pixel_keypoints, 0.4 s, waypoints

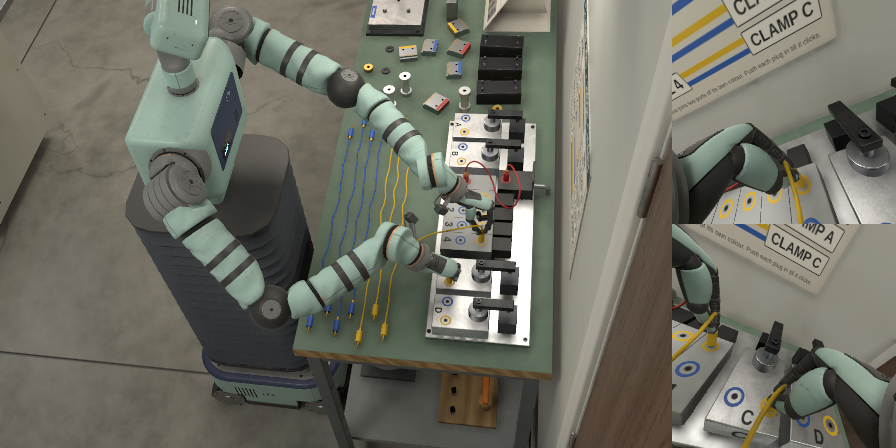R 257 112 1781, 27 32 91, 88 30 -37, 0, tips 14 31 104, 14 45 105, 6 37 53. L 336 14 1825, 16 80 58, -98 18 3, 0, tips 13 -33 104, 13 -47 105, 6 -36 57. Base. Camera 1615, -13 -58 -80

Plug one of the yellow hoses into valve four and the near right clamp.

R604554502608574502616578502t499510497i501493497m500500502 L640450506639515506648512506t501491497i502509497m500500497 B501501500
